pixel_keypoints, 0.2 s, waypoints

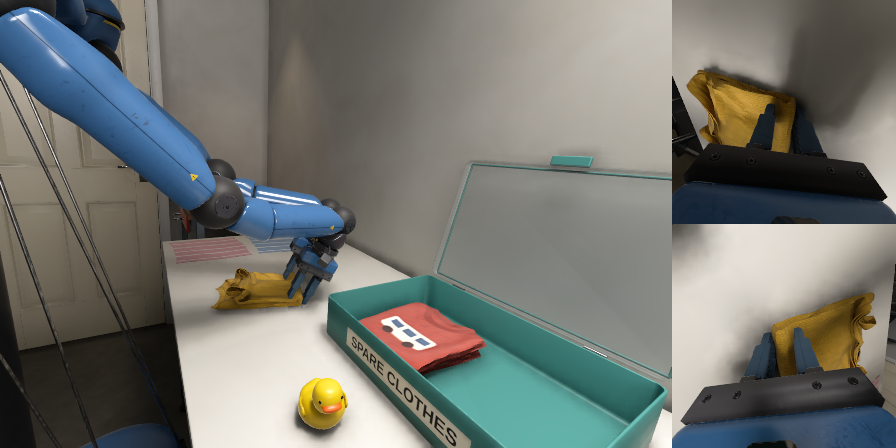R -98 185 815, -50 86 8, -83 -45 -32, 29. L -130 156 934, -50 86 8, 84 45 32, 27. Base. Camera 1169, 6 -97 -22

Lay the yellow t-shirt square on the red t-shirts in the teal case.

R485547503470611501455601504 L476526502462581500450574503 B500500500
